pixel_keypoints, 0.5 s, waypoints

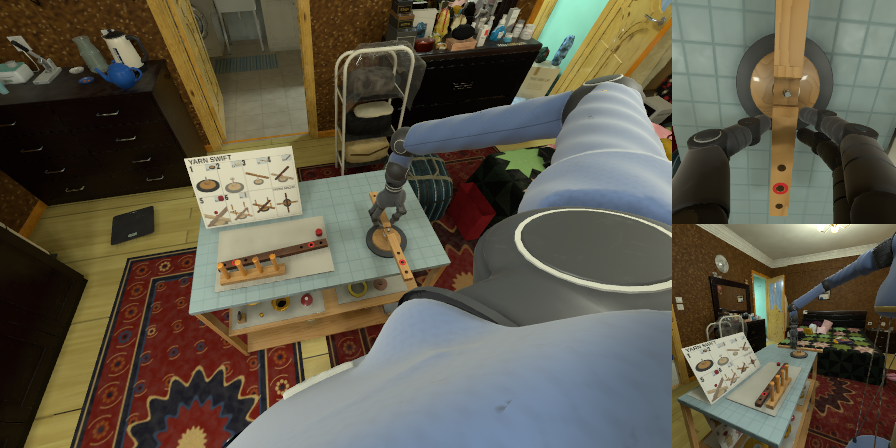R 202 -12 1085, -1 64 77, -98 16 -14, 35, tips 0 -29 177, 15 29 179, -15 29 178. Base. Head -34 52. Camera 940, 0 -60 -80

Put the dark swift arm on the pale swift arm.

R553459487557489489541493487t500494500i500503500m500504500 B500500500 E501500
